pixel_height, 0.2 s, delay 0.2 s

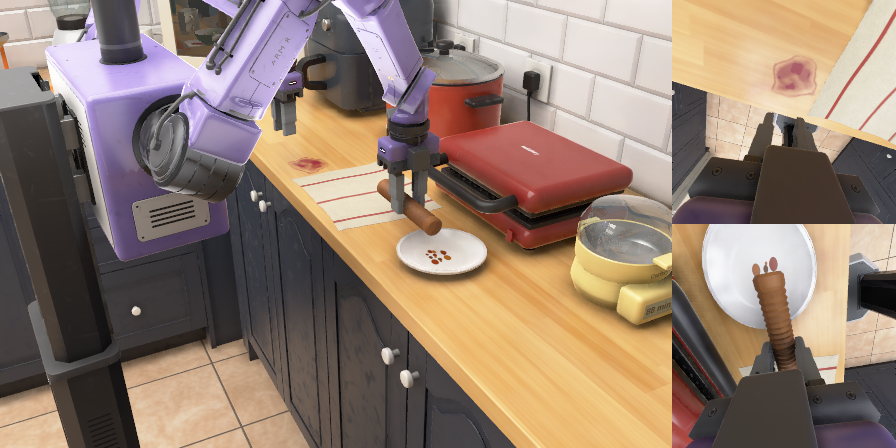R 108 538 1072, 0 100 -1, -92 0 -40, 31. L -127 508 1394, 0 100 0, 55 0 -84, 30. Base. Camera 606, -2 47 88, 100 3 0

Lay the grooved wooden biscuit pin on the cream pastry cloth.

R372176064501499501490 L284126098500500500500 B500500500
